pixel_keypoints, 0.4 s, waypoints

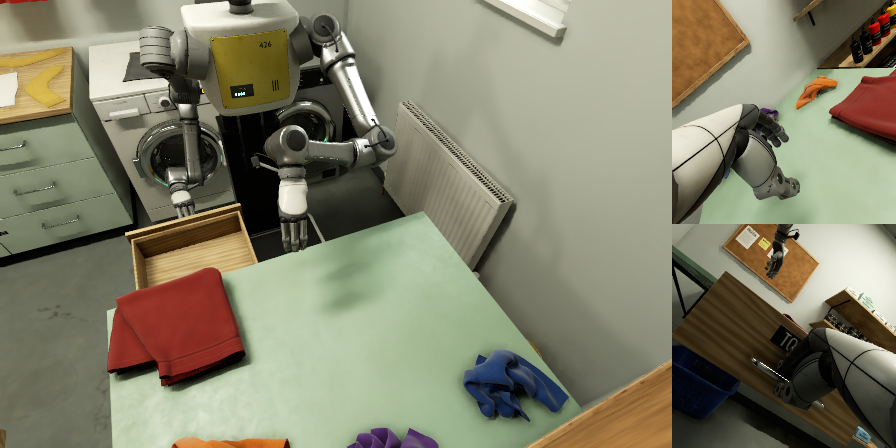R -537 9 1384, 25 96 11, 31 3 -95, 3, tips 17 40 133, 25 60 135, 7 59 135, -11 65 131. L -116 32 929, -2 76 65, -15 -65 75, 59, tips 12 -13 134, 25 -88 135, 7 -89 135, -11 -89 131. Base. Camera 1748, 5 -66 -75

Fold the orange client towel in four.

R349456500358501508358502491t498489501i500512501m500513500r500510501 L451461500453500503455535497t500500500i500500500m500500500r500500500
